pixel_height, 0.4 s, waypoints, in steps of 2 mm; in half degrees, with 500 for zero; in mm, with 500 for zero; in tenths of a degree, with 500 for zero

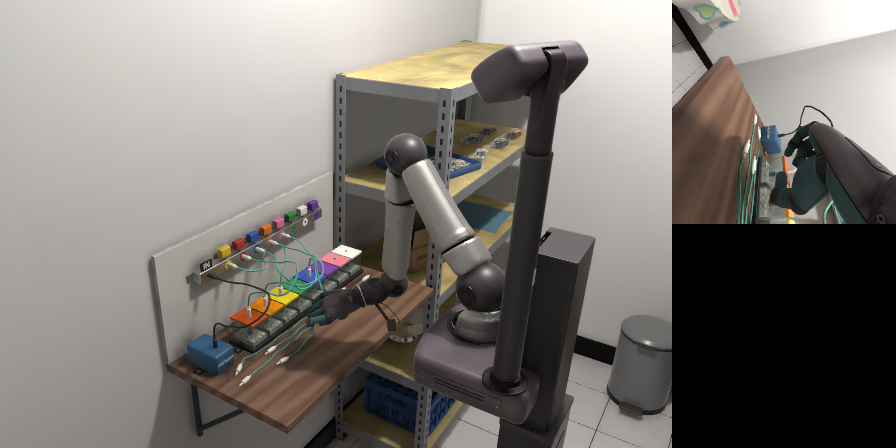R -56 894 1345, -67 68 29, -65 -35 -68, 13, tips 17 27 106, 17 66 108, 7 43 74, -10 40 66, -22 39 59. Base. Camera 1854, 0 41 91, 100 0 0

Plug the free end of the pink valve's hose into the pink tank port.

R303331471451513474497t501501500i501500501m500500500r500500501l500500500 B500500500
